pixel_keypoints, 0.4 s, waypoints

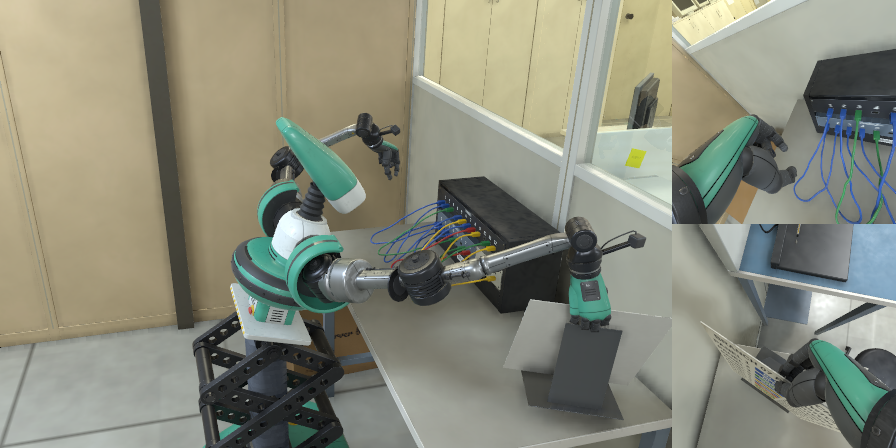R 559 199 1344, 32 46 83, 1 87 -49, 0, tips 15 41 124, 20 52 125, 4 51 125, -12 50 121, -28 49 108. L 194 -169 2140, 18 94 30, -54 35 -76, 14, tips 15 -26 124, 15 -67 125, 7 -43 74, -10 -40 66, -21 -39 59. Base. Camera 1776, 0 -91 -41

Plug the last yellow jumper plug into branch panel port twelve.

R757602501755626501757639501t504536479i499479490m501488494r501497498 L549373502551427500558421504t500501501i500500500m499500499r500499499l500500500
